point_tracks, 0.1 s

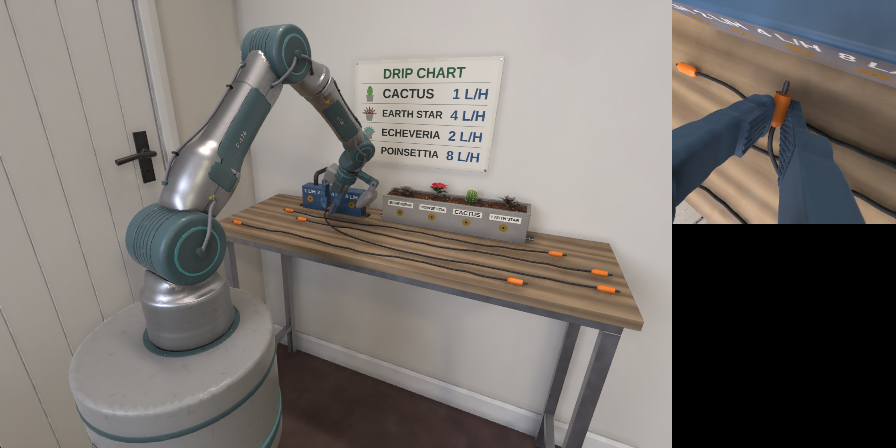R -16 -49 1181, -32 69 65, 82 54 -17, 10. Base. Camera 432, -1 -93 -37
0: (342.4, 180.2, 1.103)
1: (326.4, 205.6, 1.183)
2: (333.9, 210.5, 1.178)
base: (0.000, 0.000, 0.000)

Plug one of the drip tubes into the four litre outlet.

0: (345.5, 177.1, 1.121)
1: (329.5, 204.5, 1.193)
2: (334.4, 207.8, 1.189)
